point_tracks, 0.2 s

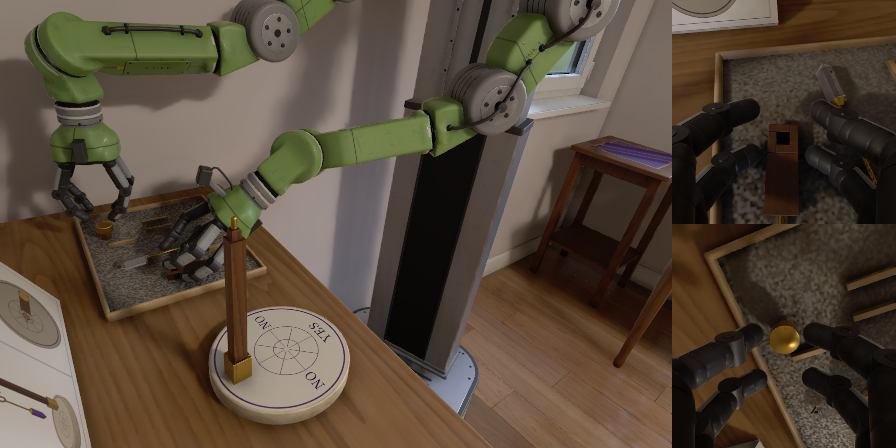R -397 -25 707, -9 87 49, 95 -7 29, 26, tips 19 -21 147, 18 21 147, -18 21 147, -18 -21 147. L -247 54 655, -76 65 -3, -43 -48 76, 33, tips 18 24 147, 18 -24 146, -18 -24 146, -18 24 146. Camera 430, 10 -86 -49
0: (84.6, 139.5, 0.648)
1: (83.6, 209.0, 0.700)
2: (114.3, 207.4, 0.714)
3: (0.019, -0.021, 0.147)
4: (0.018, 0.021, 0.147)
5: (-0.018, 0.021, 0.147)
6: (-0.018, -0.021, 0.147)
10: (235.6, 208.1, 0.658)
11: (174.0, 248.9, 0.675)
12: (179.0, 267.3, 0.635)
13: (0.018, 0.024, 0.147)
14: (0.018, -0.024, 0.146)
15: (-0.018, -0.024, 0.146)
16: (-0.018, 0.024, 0.146)

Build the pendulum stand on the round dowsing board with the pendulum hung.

0: (84.6, 139.5, 0.648)
1: (83.4, 209.0, 0.700)
2: (114.4, 207.4, 0.714)
10: (235.8, 209.4, 0.659)
11: (174.3, 250.1, 0.676)
12: (179.3, 268.6, 0.636)
13: (0.018, 0.024, 0.146)
14: (0.018, -0.025, 0.147)
15: (-0.018, -0.025, 0.147)
16: (-0.018, 0.025, 0.147)
